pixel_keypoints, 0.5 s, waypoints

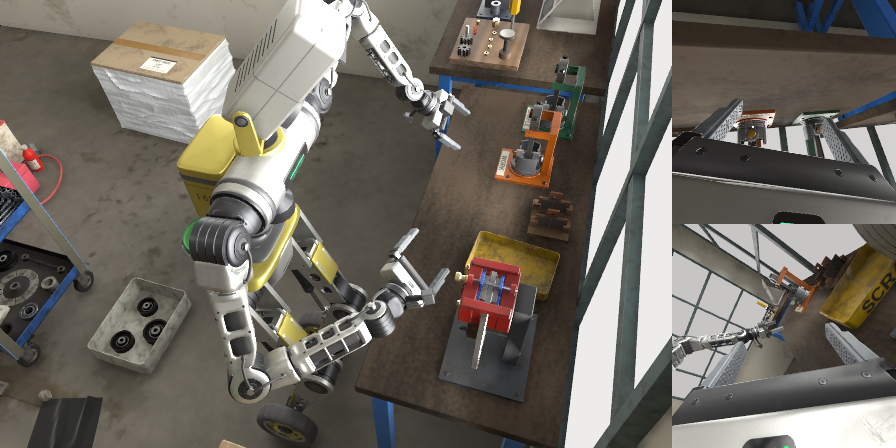R 208 66 1306, 58 -63 52, 61 76 23, 110. L 362 -276 1685, 77 44 46, 31 -89 34, 110. Base. Camera 1989, -10 -64 -76

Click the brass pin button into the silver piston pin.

R563596499574510500607574500 L590322505625326506613384504 B500500500
